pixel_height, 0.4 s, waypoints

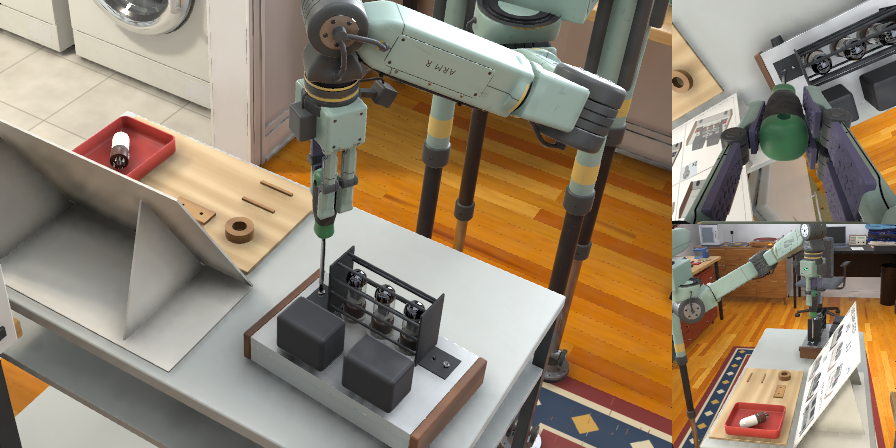R 25 807 1002, 1 100 0, 47 0 -88, 31. Base. Camera 1037, 3 65 76, 100 -4 0

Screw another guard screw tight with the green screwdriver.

R325189233500403501488 B500500500
